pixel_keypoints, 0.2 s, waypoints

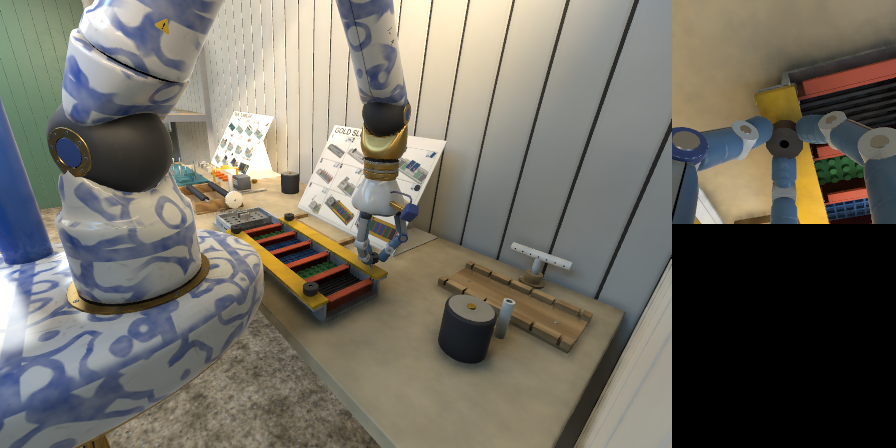R 70 57 578, -4 92 38, -99 -7 7, 20, tips 0 -17 146, 16 9 145, -15 9 146. Base. Camera 348, 4 -92 -38

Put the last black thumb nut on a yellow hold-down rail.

R540456503542548505528546503t500511495i485492492m513491492 B500500500
